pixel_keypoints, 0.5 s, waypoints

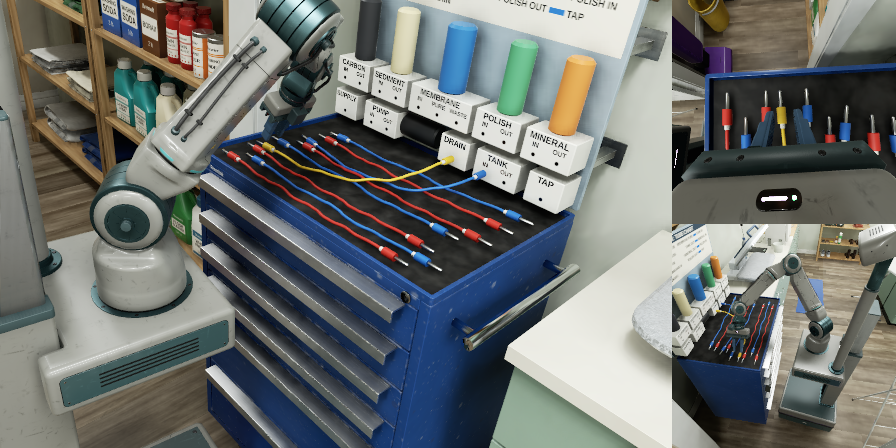R -142 -207 1379, -42 53 74, 71 -31 63, 27. Base. Camera 588, 8 -85 -51

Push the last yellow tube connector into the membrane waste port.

R455322509429377510443372507 B500500500
